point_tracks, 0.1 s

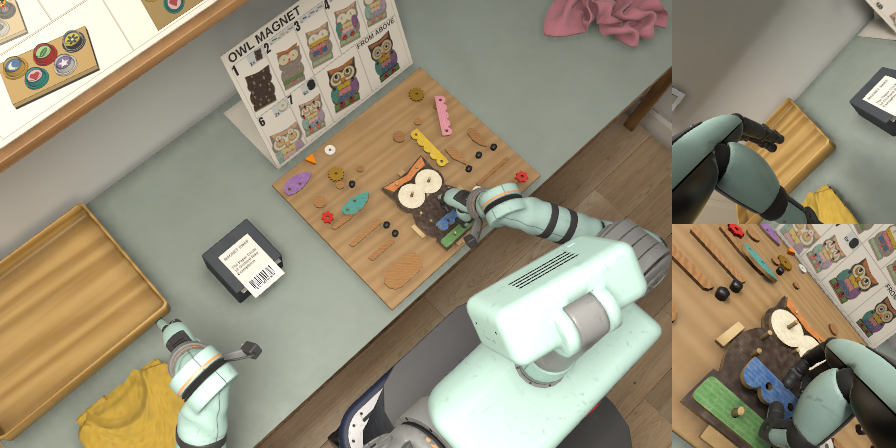R 248 -16 1524, 5 43 90, -64 -67 36, 9, tips 14 24 90, 15 54 92, 6 37 56. L -234 199 1145, -2 38 93, 67 69 -27, 81, tips 13 10 103, 18 -89 104, 3 -90 105. Base. Camera 1431, 2 -38 -93
0: (457.5, 188.6, 1.416)
1: (456.7, 219.9, 1.519)
2: (447.2, 210.8, 1.529)
3: (0.014, 0.024, 0.090)
4: (0.015, 0.054, 0.092)
5: (0.006, 0.037, 0.056)
10: (174.4, 329.4, 1.034)
11: (208.2, 371.0, 1.132)
12: (169.4, 324.5, 1.159)
13: (0.013, 0.010, 0.103)
14: (0.018, -0.089, 0.104)
15: (0.003, -0.090, 0.105)
base: (0.000, 0.000, 0.000)

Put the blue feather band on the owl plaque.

0: (458.5, 190.9, 1.420)
1: (455.9, 220.2, 1.525)
2: (447.4, 212.0, 1.534)
3: (0.014, 0.025, 0.089)
4: (0.014, 0.052, 0.090)
10: (174.5, 329.4, 1.034)
11: (208.2, 371.1, 1.132)
12: (169.4, 324.6, 1.159)
